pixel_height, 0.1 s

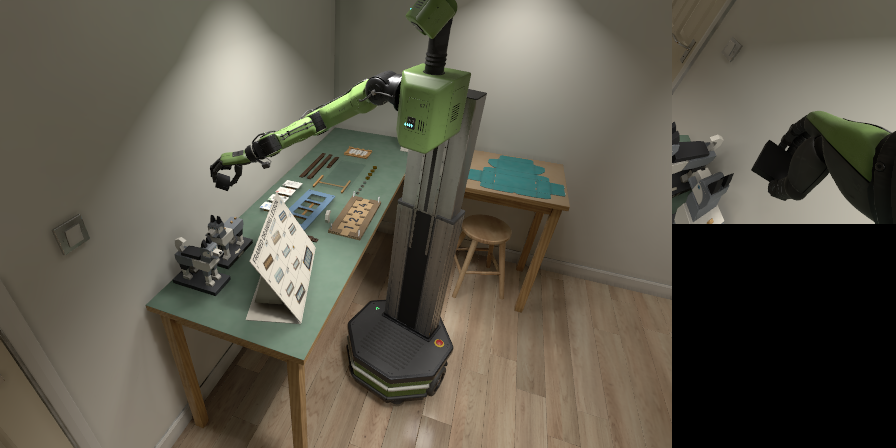R -402 728 1327, -45 89 2, -88 -44 -19, 43, tips 16 16 124, 24 75 126, 6 75 126, -10 43 56. Base. Camera 1072, 1 57 82, 100 -2 0

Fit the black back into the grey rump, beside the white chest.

R219182325495518493485t501515497i498492499m500493498r500500500 B500500500
